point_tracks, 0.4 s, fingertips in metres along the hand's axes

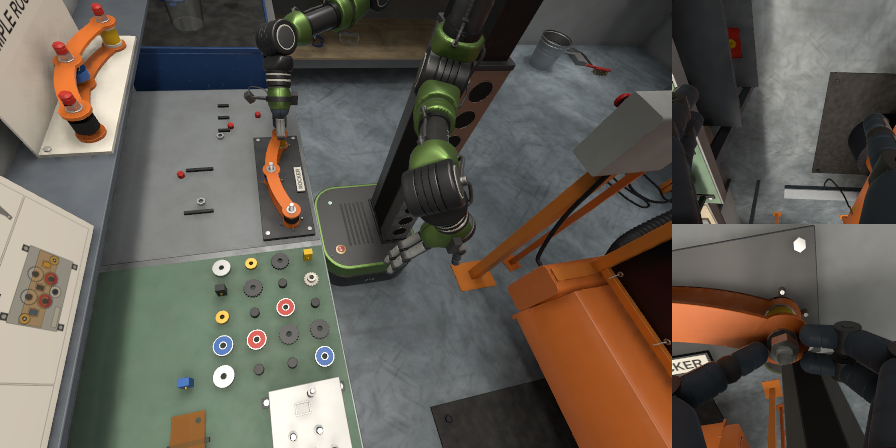R -157 -260 891, -13 47 87, -13 -88 45, 22, tips 0 -20 129, 12 19 130, -12 19 130. L 182 79 655, -13 59 79, 98 -3 19, 126, tips 0 75 145, 12 -74 147, -12 -74 147. Base. Camera 702, 12 -52 -84
0: (278.2, 96.2, 0.786)
1: (279.7, 136.7, 0.881)
2: (278.9, 125.5, 0.901)
3 thumb: (0.000, -0.020, 0.129)
4 index: (0.012, 0.019, 0.130)
5 middle: (-0.012, 0.019, 0.130)
10: (446.8, 227.2, 0.559)
11: (455.1, 259.1, 0.668)
12: (389.5, 262.9, 0.641)
13 thumb: (0.000, 0.075, 0.145)
14 index: (0.012, -0.074, 0.147)
15 middle: (-0.012, -0.074, 0.147)
base: (0.000, 0.000, 0.000)

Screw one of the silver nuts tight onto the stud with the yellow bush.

0: (279.9, 95.1, 0.789)
1: (285.4, 134.1, 0.888)
2: (273.1, 128.1, 0.892)
4 index: (0.012, 0.017, 0.130)
5 middle: (-0.012, 0.017, 0.130)
10: (446.7, 227.3, 0.559)
11: (455.0, 259.2, 0.668)
12: (389.4, 263.0, 0.641)
